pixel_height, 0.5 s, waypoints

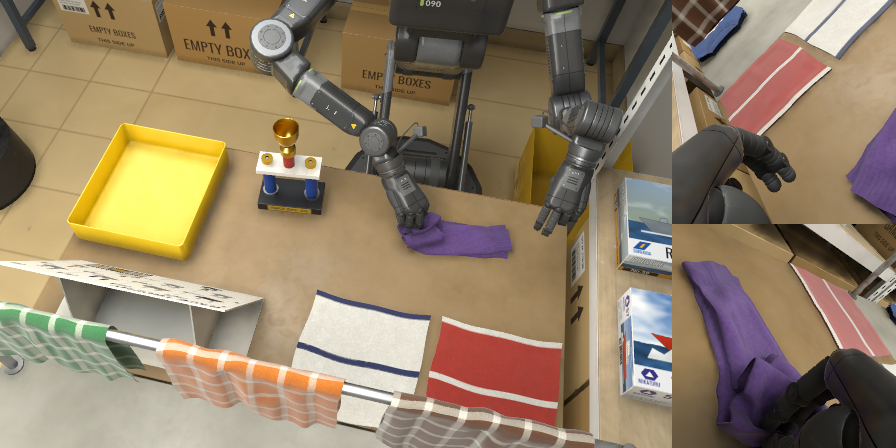R 188 1154 745, 8 99 -12, 56 -15 -82, 0, tips 16 37 125, 25 49 125, 7 50 126, -10 40 63, -21 39 57. L 452 1046 691, 0 100 0, 41 0 91, 44, tips 15 -17 125, 24 -76 125, 6 -76 125, -10 -40 66, -21 -39 59. Base. Camera 1173, 1 84 54, 100 -1 0

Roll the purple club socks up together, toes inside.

R401214024513500509500t503536482i493484492m497483490r500500495l500500496 L545215128500499500499t500500500i500501500m500500500r500500500l500500499 B500500500
